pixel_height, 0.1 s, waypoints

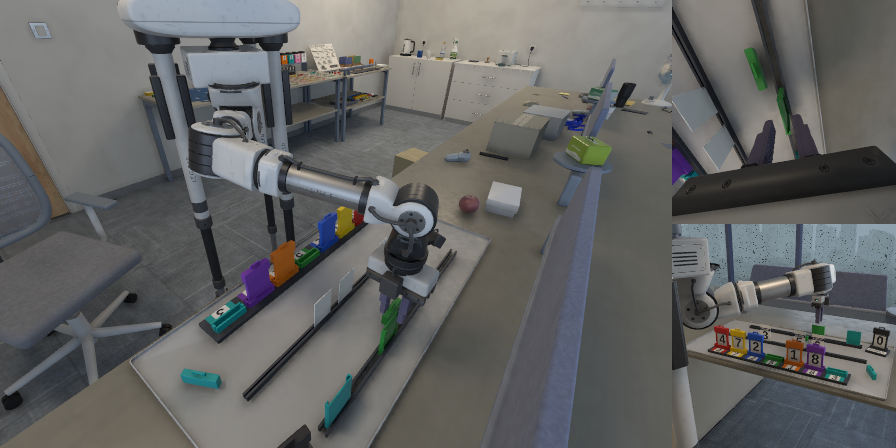R 118 459 386, -1 100 0, 78 1 -62, 26. Base. Camera 567, 1 56 83, 100 -2 0

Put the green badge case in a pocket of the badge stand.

R393311105500499499500 B501500500
